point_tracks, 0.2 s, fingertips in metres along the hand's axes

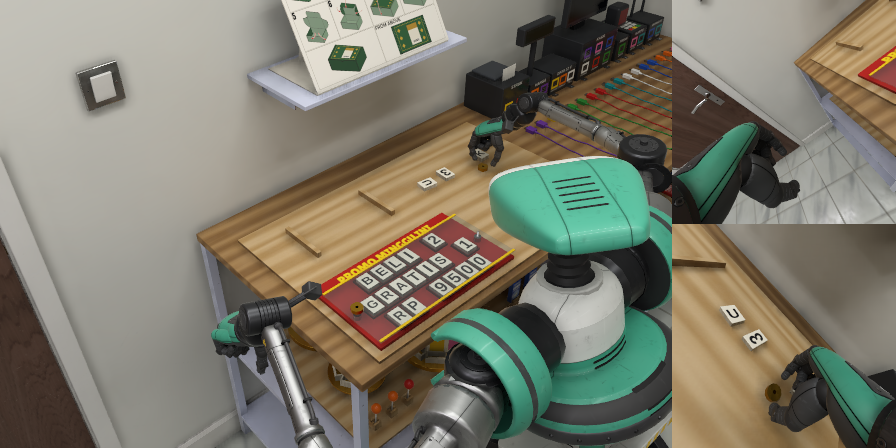R 404 -177 1836, 4 78 62, -81 -34 48, 24, tips 15 20 124, 15 74 125, 6 44 74, -10 40 66, -21 39 60. L -150 237 1194, 5 79 61, 64 45 -63, 25, tips 15 -19 125, 15 -74 125, 6 -44 75, -10 -40 66, -22 -39 60. Base. Camera 1898, -5 -79 -62
0: (487.9, 119.3, 1.761)
1: (490.7, 160.4, 1.825)
2: (476.0, 155.6, 1.846)
3 thumb: (0.015, 0.020, 0.124)
4 index: (0.015, 0.074, 0.125)
5 middle: (0.006, 0.044, 0.074)
6 ring: (-0.010, 0.040, 0.066)
7 little: (-0.021, 0.039, 0.060)
10: (241.3, 308.6, 1.120)
11: (257.7, 364.1, 1.179)
12: (243.5, 349.5, 1.208)
13 thumb: (0.015, -0.019, 0.125)
14 index: (0.015, -0.074, 0.125)
15 middle: (0.006, -0.044, 0.075)
16 ring: (-0.010, -0.040, 0.066)
17 little: (-0.022, -0.039, 0.060)
base: (0.000, 0.000, 0.000)

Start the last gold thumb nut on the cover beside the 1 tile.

0: (487.4, 121.6, 1.765)
1: (489.8, 162.7, 1.828)
2: (476.1, 157.6, 1.850)
3 thumb: (0.015, 0.022, 0.124)
4 index: (0.015, 0.072, 0.125)
5 middle: (0.006, 0.044, 0.073)
6 ring: (-0.010, 0.040, 0.065)
10: (241.3, 308.6, 1.120)
11: (257.6, 364.1, 1.180)
12: (243.5, 349.5, 1.208)
13 thumb: (0.015, -0.018, 0.124)
14 index: (0.015, -0.075, 0.125)
16 ring: (-0.011, -0.041, 0.066)
17 little: (-0.021, -0.039, 0.059)
